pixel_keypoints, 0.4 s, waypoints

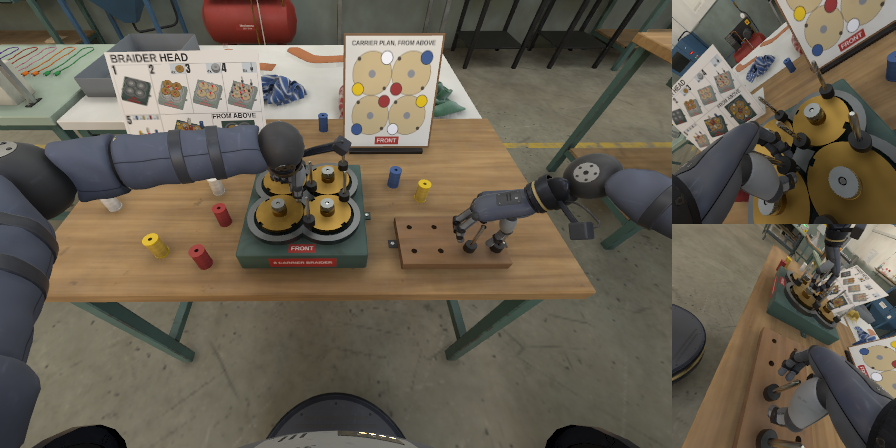R 308 32 608, 0 62 78, -95 -23 19, 44, tips 15 17 124, 24 76 125, 6 76 125, -10 40 66, -22 39 59. L -90 -75 643, 1 64 77, 21 75 -63, 18, tips 16 -29 124, 24 -62 126, 6 -62 125, -10 -42 56, -22 -42 51. Base. Head 0 52. Camera 570, 0 -62 -78

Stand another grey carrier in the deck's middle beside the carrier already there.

R663464500t500500500r500500500l500500499 L454392518461461523460451508t502478493i498512495m499512495r500500500l500500500 B500500500
